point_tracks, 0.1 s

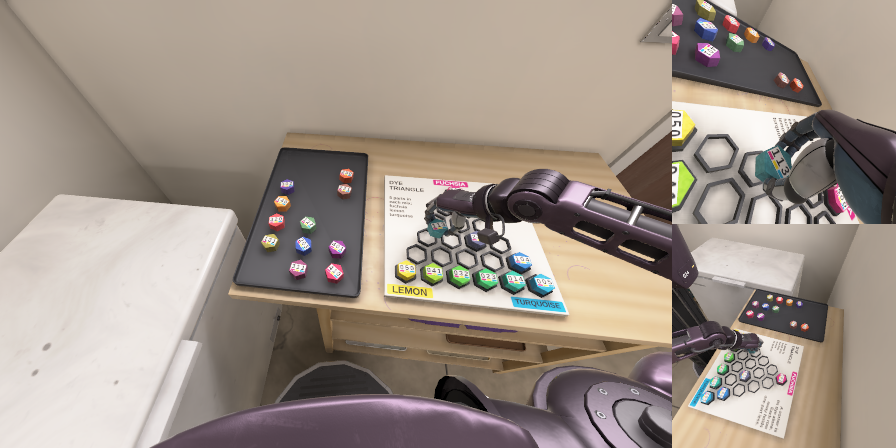R 228 3 559, 0 57 82, -63 -64 44, 31, tips 12 17 104, 20 61 106, 5 61 105, -8 35 48, -18 34 43. Base. Camera 1385, 0 -58 -82
0: (460.5, 187.3, 0.460)
1: (447.8, 232.1, 0.547)
2: (429.2, 217.3, 0.570)
3: (0.012, 0.017, 0.104)
4: (0.020, 0.061, 0.106)
5: (0.005, 0.061, 0.105)
6: (-0.008, 0.035, 0.048)
7: (-0.018, 0.034, 0.043)
base: (0.000, 0.000, 0.000)

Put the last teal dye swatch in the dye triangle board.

0: (496.0, 197.4, 0.446)
1: (473.7, 240.3, 0.535)
2: (460.5, 228.3, 0.553)
3: (0.013, 0.030, 0.102)
4: (0.019, 0.054, 0.104)
5: (0.005, 0.054, 0.103)
6: (-0.008, 0.034, 0.048)
7: (-0.018, 0.035, 0.043)
